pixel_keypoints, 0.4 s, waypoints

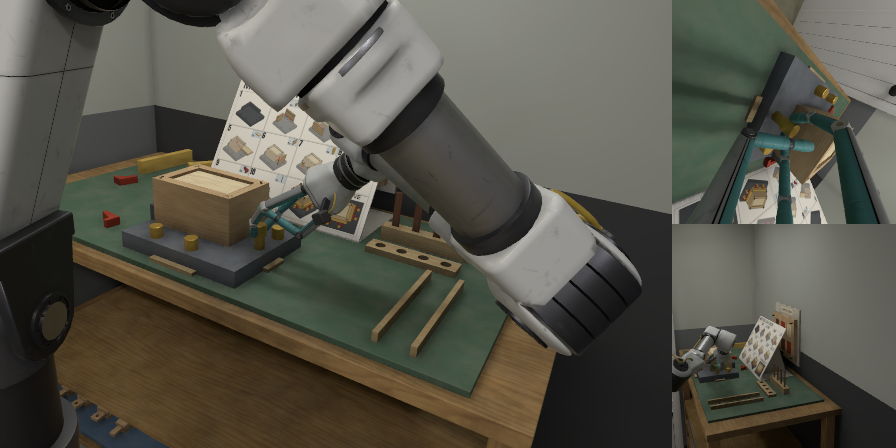R -127 18 919, -70 46 54, -52 -85 6, 38, tips 0 41 169, 14 8 201, -16 11 201. Base. Camera 456, 8 -92 -39

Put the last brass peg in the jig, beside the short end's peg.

R472480507433543507421512507t500501500i479498493m521497493 B500500500
